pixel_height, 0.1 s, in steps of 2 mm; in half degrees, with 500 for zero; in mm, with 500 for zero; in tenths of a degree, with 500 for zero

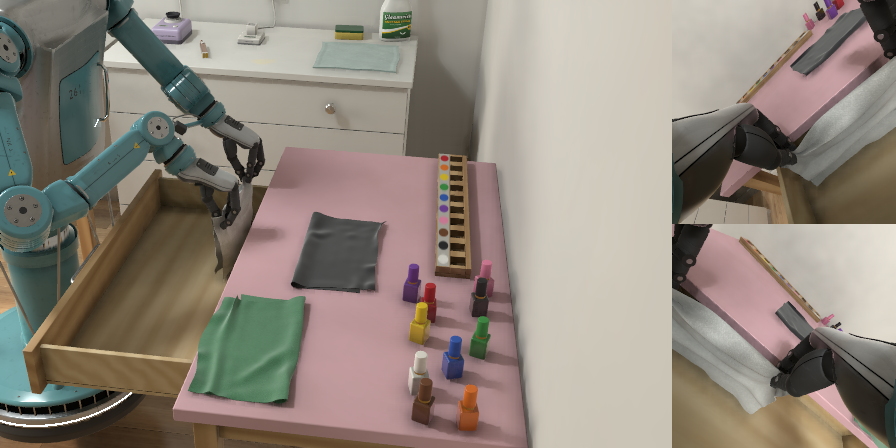R -195 780 1336, 11 99 -1, 99 -11 -12, 0, tips 16 39 125, 22 50 125, 4 46 125. L -171 780 1528, 11 99 -2, -99 11 12, 0, tips 14 -39 125, 22 -50 126, 4 -50 125. Base. Camera 1560, 1 51 86, 100 -3 0

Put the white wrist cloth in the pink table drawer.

R214222385500500501500t505539478i496473485m501487491 L237178385500500501500t507457475i496528484m501514492
